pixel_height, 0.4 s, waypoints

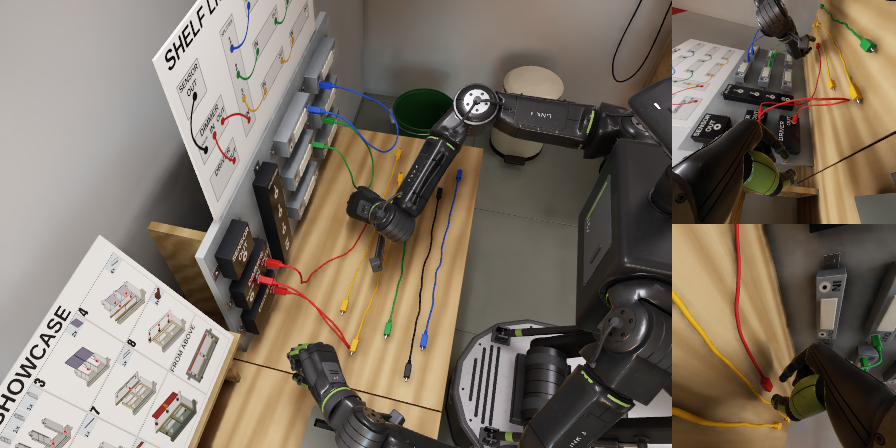R 35 1028 808, 29 71 64, -91 -1 42, 10, tips 15 29 125, 15 64 125, 6 43 74, -10 40 66, -21 39 59. L -117 953 379, -66 70 26, -4 32 -95, 8, tips 15 -31 125, 15 -63 125, 6 -43 75, -10 -40 66, -22 -39 60. Base. Camera 1066, -4 80 60, 100 5 0

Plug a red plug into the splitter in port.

R369211023500496498499t500500500i499500500m500500500r500500500l500500500 L298366113500500500501t500500500i500499500m500500499r500500500l500500500
